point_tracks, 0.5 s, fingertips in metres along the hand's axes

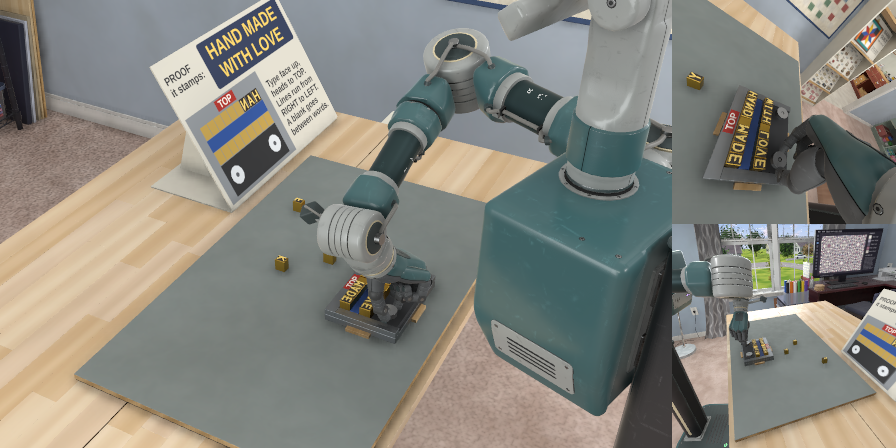R 83 128 1265, -2 83 56, 73 -37 57, 9, tips 9 30 123, 16 64 125, 6 44 69, -9 40 61, -21 39 55. Camera 885, 0 -82 -58
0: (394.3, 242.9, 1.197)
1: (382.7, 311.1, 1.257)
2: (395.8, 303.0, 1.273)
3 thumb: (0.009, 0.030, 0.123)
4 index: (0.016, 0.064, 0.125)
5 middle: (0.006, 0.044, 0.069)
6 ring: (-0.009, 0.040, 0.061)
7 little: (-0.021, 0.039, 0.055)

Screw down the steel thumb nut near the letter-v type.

0: (391.6, 241.3, 1.199)
1: (385.5, 313.3, 1.251)
2: (390.2, 299.3, 1.279)
3 thumb: (0.011, 0.026, 0.124)
4 index: (0.015, 0.068, 0.125)
5 middle: (0.006, 0.044, 0.071)
6 ring: (-0.010, 0.040, 0.063)
7 little: (-0.021, 0.039, 0.056)
